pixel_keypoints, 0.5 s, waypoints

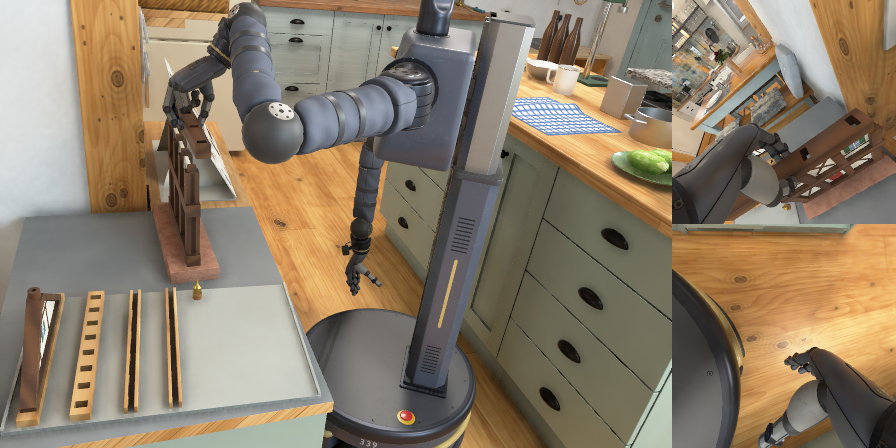R 102 218 1974, 51 85 12, -68 31 67, 96, tips 15 -12 123, 21 106 124, 4 106 125, -13 107 122, -28 104 102. L -290 -205 1151, -11 87 48, 93 -9 37, 22, tips 15 -28 124, 23 -65 125, 5 -65 126, -10 -42 56, -22 -42 51. Base. Camera 1413, 12 -87 -48

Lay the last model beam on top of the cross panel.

R511549500541588500517599500 L345266529353353525338353529t503473491i498513496m500514495r500500500l501501501 B500500500
